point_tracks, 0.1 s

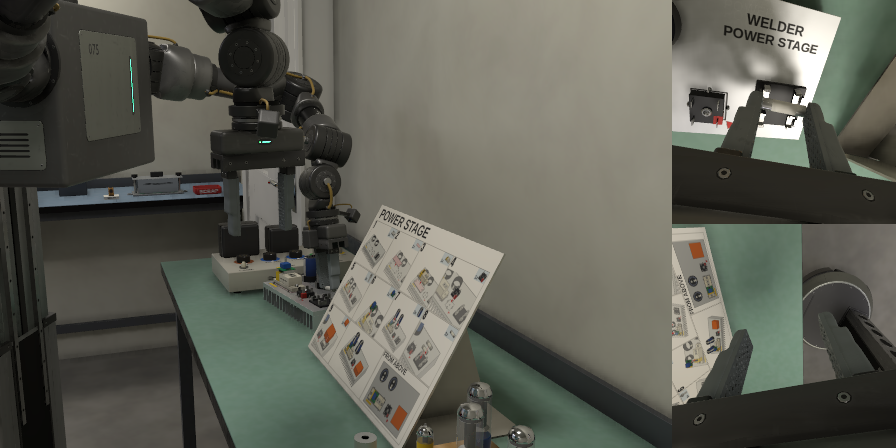R -98 -1 927, 1 98 20, -88 10 -46, 60. L -14 122 1483, 10 99 5, 48 -1 -88, 37. Base. Camera 490, -1 -98 -19
0: (256.2, 128.9, 0.904)
1: (287.3, 219.0, 0.946)
2: (230.1, 225.3, 0.909)
10: (322.9, 224.1, 1.477)
11: (335.0, 282.5, 1.458)
12: (322.2, 280.7, 1.508)
base: (0.000, 0.000, 0.000)

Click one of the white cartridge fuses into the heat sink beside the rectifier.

0: (256.2, 128.9, 0.904)
1: (287.3, 219.0, 0.946)
2: (230.0, 225.3, 0.909)
10: (323.3, 225.0, 1.477)
11: (334.3, 283.3, 1.462)
12: (323.7, 281.8, 1.503)
